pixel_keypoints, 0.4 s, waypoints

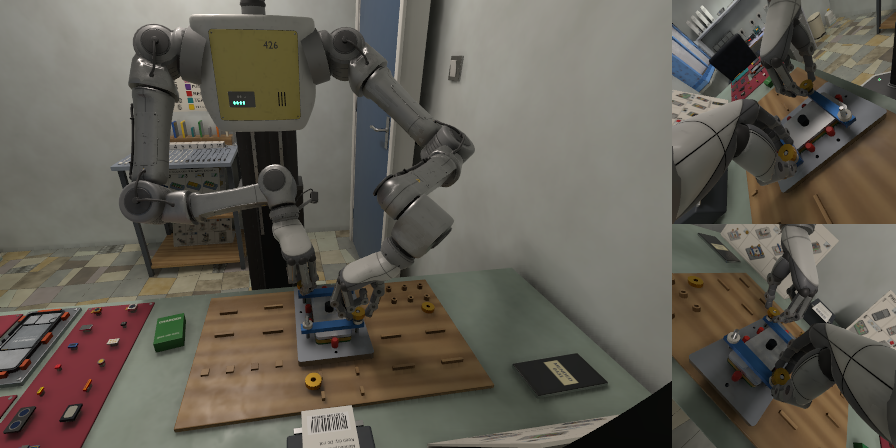R -74 134 759, 0 89 46, 40 42 -81, 24, tips 15 30 134, 26 70 135, 7 71 135, -11 43 70. L 45 176 676, -1 90 44, 100 -1 4, 23, tips 15 -29 134, 26 -68 136, 7 -69 135, -11 -47 60. Base. Camera 544, 1 -89 -45

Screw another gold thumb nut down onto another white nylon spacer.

R465517503457582487477589516t500500500i500501500m500501500r500500500 L523553499528618523513637475t500502500i499499500m500498500r500500500 B500500500
